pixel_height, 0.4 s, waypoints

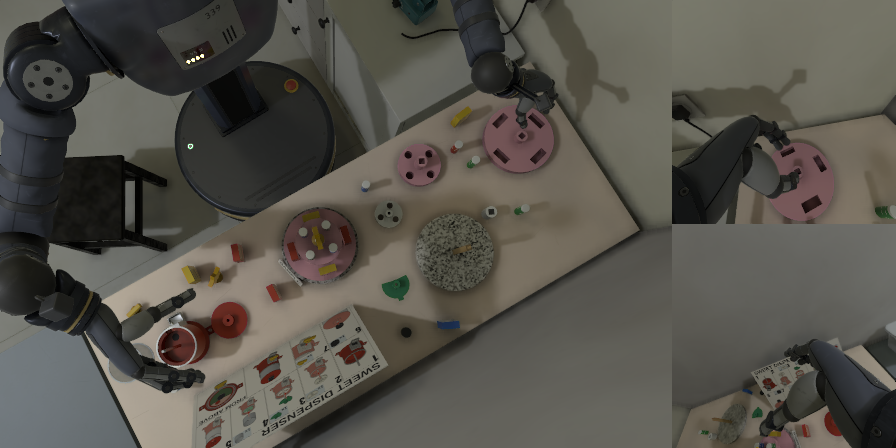R -205 740 -65, 82 54 17, 8 18 -98, 96, tips 15 -12 123, 21 106 124, 4 106 125, -13 107 122, -28 104 102. L 421 1058 371, 26 88 -39, -77 -6 -64, 42, tips 15 -18 124, 24 -75 125, 7 -76 125, -10 -40 66, -21 -39 60. Camera 1201, 0 99 13, 100 0 0

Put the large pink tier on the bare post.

R190336461500500500500 L525126073510490500501t500499500i500500500m500501500r500500499l500500500
